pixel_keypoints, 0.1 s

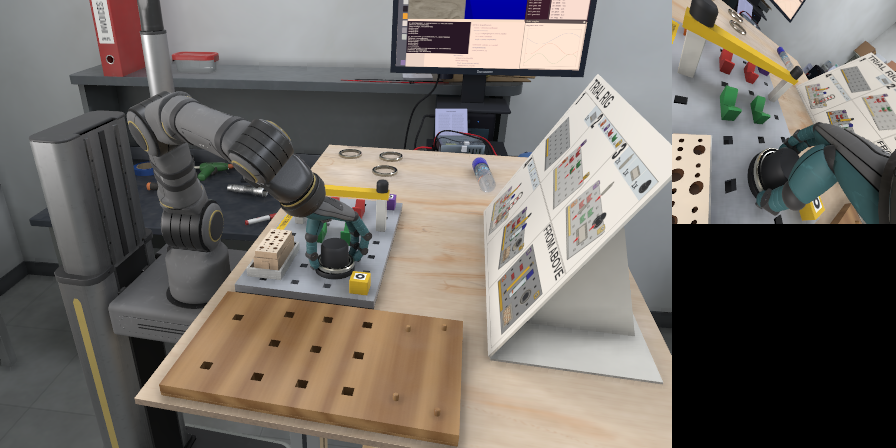R -1 49 809, 2 89 45, 89 -22 40, 53, tips 13 6 104, 18 72 105, 3 71 106. Base. Camera 438, -1 -90 -44

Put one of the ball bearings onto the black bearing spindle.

R497437500481554504516540497t500505500i500497500m500498500 B500500500
